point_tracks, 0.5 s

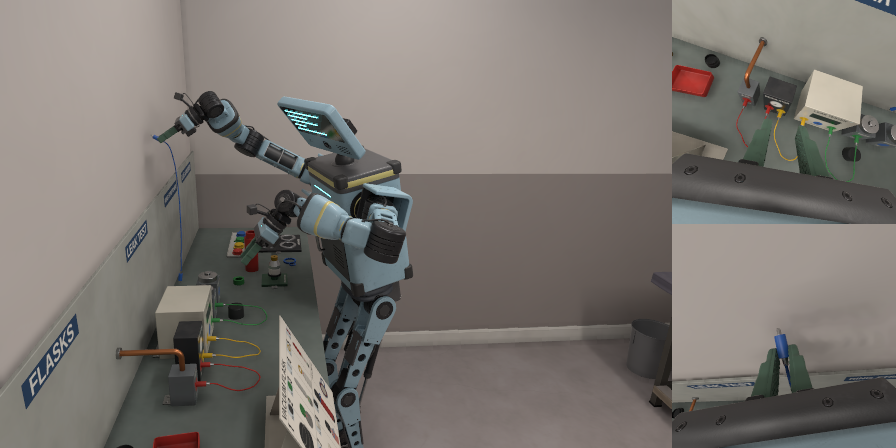R -605 -297 1819, -83 56 0, -22 -33 92, 13. L -267 99 1545, -64 76 11, -21 -31 92, 31. Base. Camera 1776, 2 -95 -32
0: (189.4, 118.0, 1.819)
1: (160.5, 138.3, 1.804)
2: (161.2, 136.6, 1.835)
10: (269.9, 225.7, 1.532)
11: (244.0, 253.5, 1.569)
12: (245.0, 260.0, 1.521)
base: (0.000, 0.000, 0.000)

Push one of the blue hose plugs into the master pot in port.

0: (191.1, 95.7, 1.807)
1: (161.9, 115.5, 1.788)
2: (161.7, 114.7, 1.806)
10: (269.9, 225.7, 1.532)
11: (244.0, 253.4, 1.569)
12: (244.9, 260.0, 1.521)
